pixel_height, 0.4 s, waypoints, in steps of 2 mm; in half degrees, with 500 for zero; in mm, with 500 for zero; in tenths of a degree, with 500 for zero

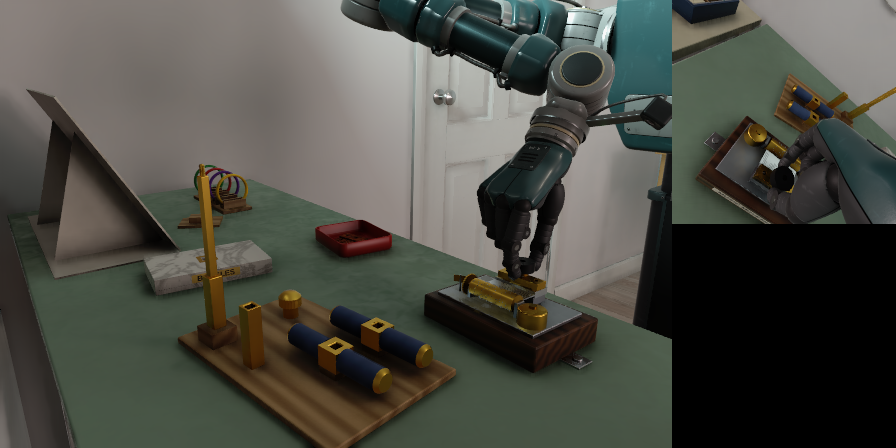R 213 227 572, 1 100 -1, -80 0 -60, 11, tips 15 29 124, 15 66 125, 6 43 65, -9 41 58, -21 40 52. Base. Camera 1143, -1 29 96, 100 2 0

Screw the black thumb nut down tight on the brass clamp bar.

R524263458501602500489t503516495i503483495m500501498r499501499l500502498 B500500500
